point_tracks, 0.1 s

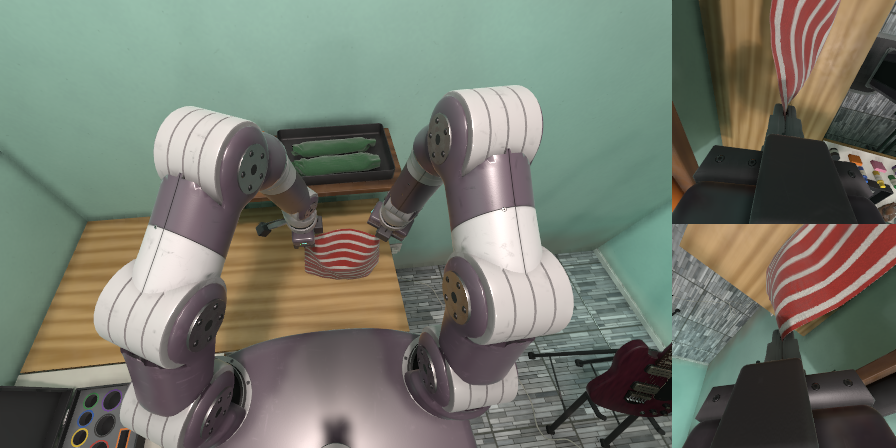R 125 22 787, -4 30 95, -88 -47 11, 5. L -80 44 776, -2 40 91, 10 91 -40, 6. Base. Head -6 56. Camera 1731, 0 -56 -83
0: (391.4, 217.2, 0.673)
1: (385.6, 233.5, 0.786)
2: (377.4, 229.2, 0.788)
10: (301.1, 220.9, 0.666)
11: (305.2, 244.0, 0.771)
12: (304.6, 235.0, 0.781)
base: (0.000, 0.000, 0.000)
head: (-0.101, 0.978)

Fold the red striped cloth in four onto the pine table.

0: (391.4, 216.1, 0.674)
1: (384.9, 232.7, 0.787)
2: (377.8, 227.7, 0.790)
10: (300.5, 220.8, 0.668)
11: (304.6, 242.2, 0.775)
12: (304.2, 235.2, 0.782)
base: (0.000, 0.000, -0.001)
head: (-0.099, 0.978)
